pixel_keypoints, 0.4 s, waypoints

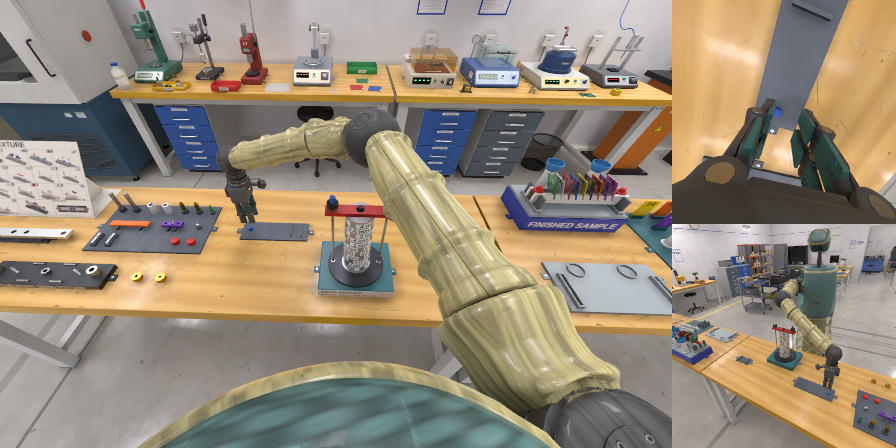R -321 -34 980, 0 71 71, -1 71 -71, 32. Base. Head -15 46. Camera 781, 0 -69 -72

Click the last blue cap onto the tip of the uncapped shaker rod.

R403456533413486530410500532 B500500500
